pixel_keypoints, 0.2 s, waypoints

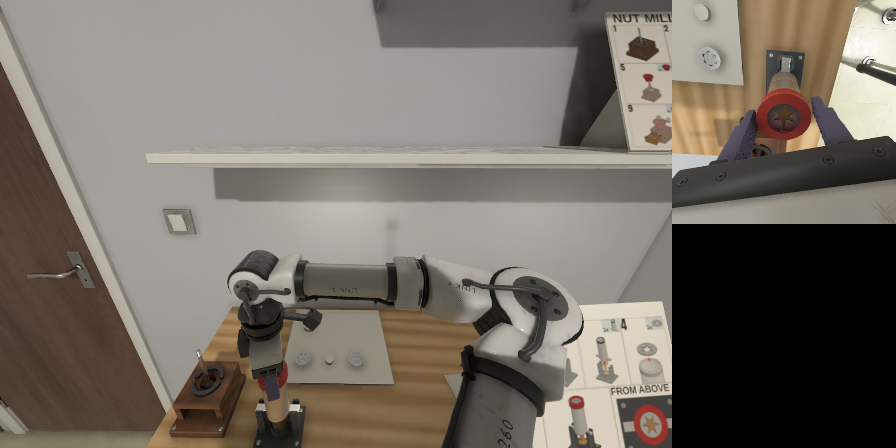R -122 288 431, 0 93 38, 29 36 -89, 64. Base. Camera 606, 0 -93 -38

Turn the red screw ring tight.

R429651500427698484446748518 B500500500
